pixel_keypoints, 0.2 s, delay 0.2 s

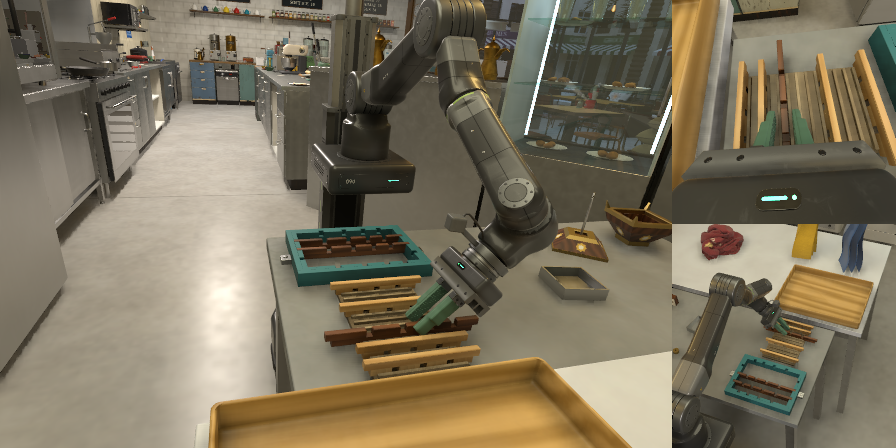R 131 152 625, -71 69 12, -23 -40 89, 23. Base. Camera 396, 6 -92 -39

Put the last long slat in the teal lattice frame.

R637570505587658504576634504 B500500500
